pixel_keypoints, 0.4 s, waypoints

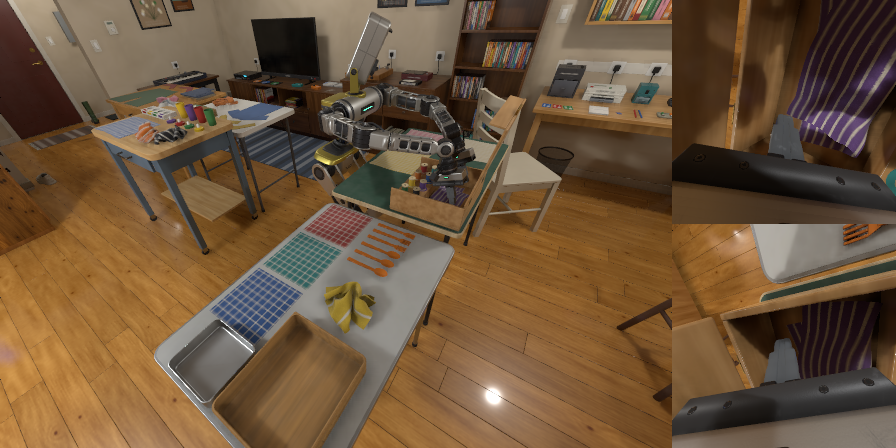R 447 -88 1073, 30 87 40, -74 -5 67, 0. L 552 -189 1191, 38 90 22, -67 10 73, 0. Base. Camera 728, -7 -77 -63

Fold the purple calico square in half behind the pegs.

R611443530618485521611485528 L621413524626453521631452521
